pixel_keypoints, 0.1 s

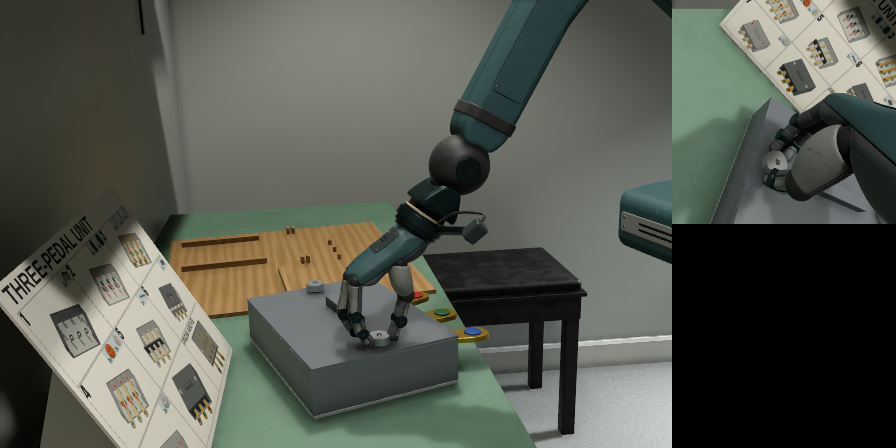R 54 139 962, 5 96 26, -99 9 -14, 18, tips 14 29 124, 24 61 125, 6 62 124. Base. Camera 1261, -4 -96 -27

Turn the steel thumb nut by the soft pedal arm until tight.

R538523515551659498532661504t504524491i497488495m500489496
